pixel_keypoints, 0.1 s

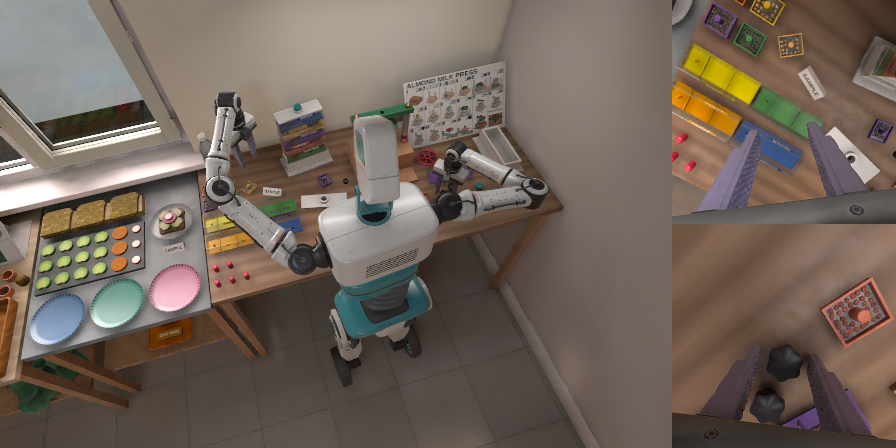R 458 -127 1681, 6 54 84, -82 -45 35, 53. L -324 -242 1468, 5 54 84, 57 -71 42, 53. Base. Camera 1391, -5 -54 -84

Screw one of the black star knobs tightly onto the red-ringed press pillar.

R612426500612457503601450498 B500500500
